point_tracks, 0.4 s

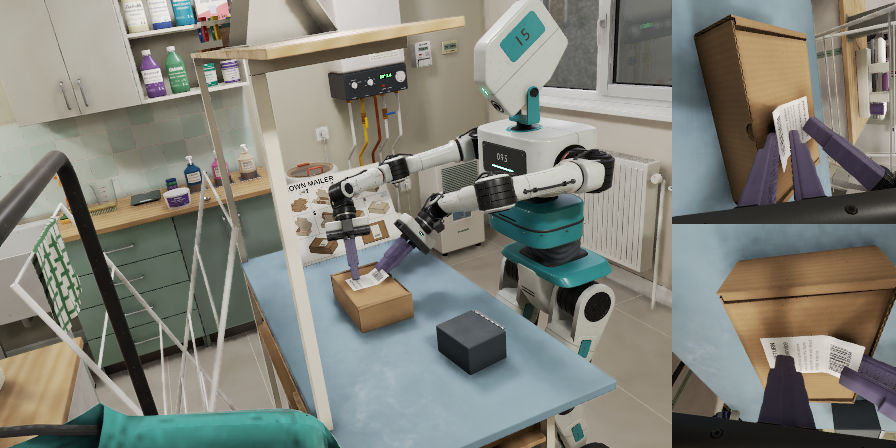R 57 150 1490, 16 96 -24, 99 -16 1, 0. L 135 132 1504, -68 73 0, -66 -62 -44, 14. Base. Camera 773, -15 -92 -36
0: (347.7, 234.9, 1.520)
1: (351.2, 275.2, 1.490)
2: (358.0, 274.1, 1.490)
10: (409.2, 238.0, 1.504)
11: (377.6, 264.5, 1.497)
12: (384.8, 271.2, 1.512)
base: (0.000, 0.000, 0.000)

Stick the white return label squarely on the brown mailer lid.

0: (357.5, 236.5, 1.532)
1: (361.1, 276.6, 1.503)
2: (368.0, 275.4, 1.503)
10: (409.2, 237.1, 1.504)
11: (377.6, 263.6, 1.496)
12: (384.8, 270.4, 1.511)
base: (0.000, 0.000, -0.001)
